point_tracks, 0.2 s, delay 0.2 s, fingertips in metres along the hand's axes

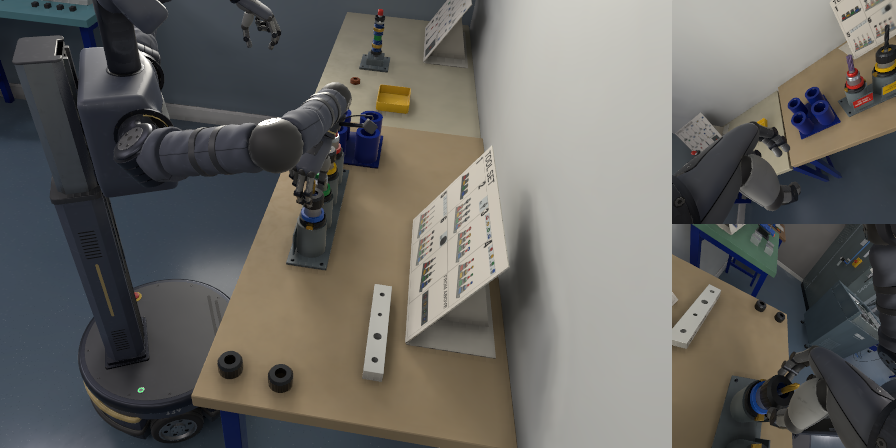R -53 -68 1253, -6 76 64, -50 53 -68, 46, tips 15 15 125, 24 76 126, 7 75 126, -10 40 66, -21 39 60. L -221 -528 1585, -6 76 65, -100 -1 -8, 46, tips 15 -16 124, 24 -77 125, 6 -78 125, -10 -40 66, -21 -39 59. Base. Camera 937, 6 -76 -65
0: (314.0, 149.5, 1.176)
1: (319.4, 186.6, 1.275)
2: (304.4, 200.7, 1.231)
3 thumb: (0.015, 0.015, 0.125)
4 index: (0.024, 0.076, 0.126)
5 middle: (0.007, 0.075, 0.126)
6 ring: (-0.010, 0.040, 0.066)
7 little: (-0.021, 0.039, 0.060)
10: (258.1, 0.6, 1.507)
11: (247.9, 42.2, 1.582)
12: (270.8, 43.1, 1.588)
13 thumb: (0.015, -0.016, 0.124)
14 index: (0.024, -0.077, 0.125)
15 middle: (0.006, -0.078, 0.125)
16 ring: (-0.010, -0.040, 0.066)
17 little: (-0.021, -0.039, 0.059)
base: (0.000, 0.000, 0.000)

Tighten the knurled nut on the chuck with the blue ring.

0: (314.2, 149.3, 1.176)
1: (320.2, 189.7, 1.266)
2: (304.1, 197.1, 1.241)
3 thumb: (0.017, 0.039, 0.120)
4 index: (0.023, 0.065, 0.124)
5 middle: (0.006, 0.063, 0.122)
6 ring: (-0.010, 0.040, 0.063)
7 little: (-0.020, 0.039, 0.057)
10: (258.1, 0.6, 1.508)
11: (247.9, 42.2, 1.582)
12: (270.9, 43.1, 1.588)
